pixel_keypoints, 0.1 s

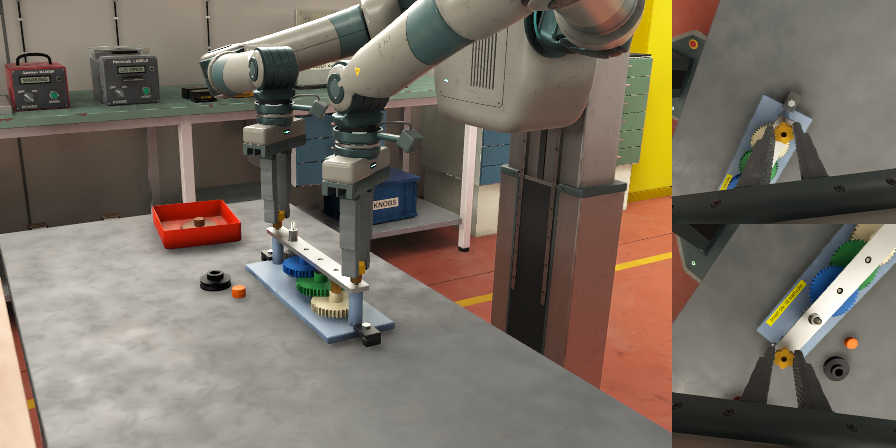R -107 -19 1304, 0 95 31, -50 26 -83, 27. L 29 59 1056, -1 95 31, -45 27 -85, 27. Base. Camera 1286, 0 -95 -30

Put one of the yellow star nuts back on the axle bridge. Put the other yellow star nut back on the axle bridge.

R439386500450476505431490495 L520441500510568494527549506 B500500500
